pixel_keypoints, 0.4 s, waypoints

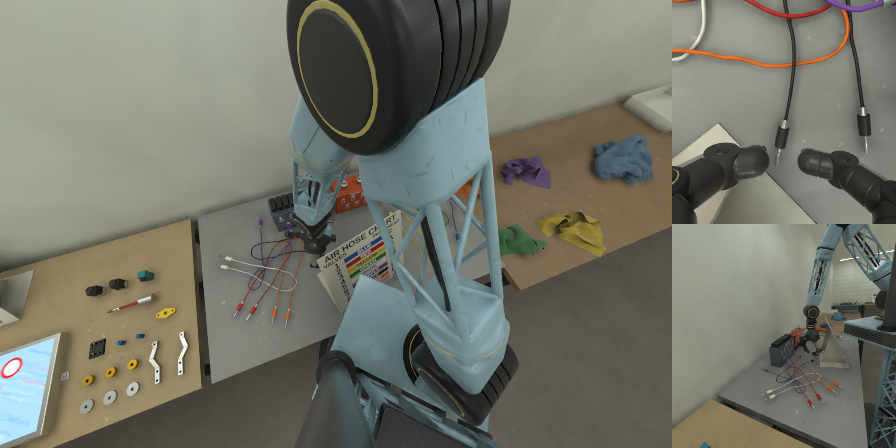R -64 100 853, 1 44 90, 12 -89 43, 23, tips 0 -24 157, 30 125 157, 0 22 160, -30 125 157. Camera 867, 0 -46 -89

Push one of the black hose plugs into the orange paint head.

R478527559479552550482534554t500500500i500499500m500500500r500500500
